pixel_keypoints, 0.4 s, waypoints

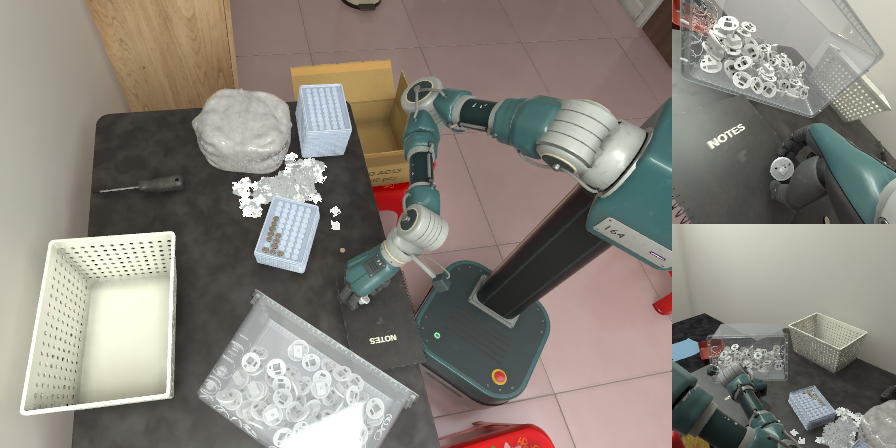R 57 153 983, -9 49 87, -87 38 -31, 33, tips 15 23 124, 23 71 125, 7 71 125, -10 40 66, -22 39 60. Camera 949, 10 -49 -87

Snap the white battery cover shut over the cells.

R547564508537597504515611491t500500500i501501501m499501501r500500500l500500500
